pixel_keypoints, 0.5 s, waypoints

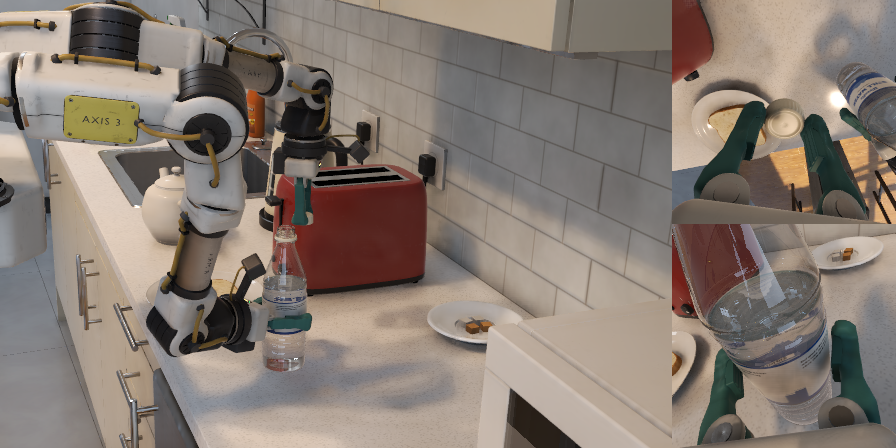R -77 129 1324, 65 -1 76, 74 24 -63, 72. L -52 -19 1418, -4 95 31, -14 31 -94, 30. Camera 627, 4 -95 -32

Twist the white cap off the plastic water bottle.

R352646464396620467441650466 L466476532464586542466579521
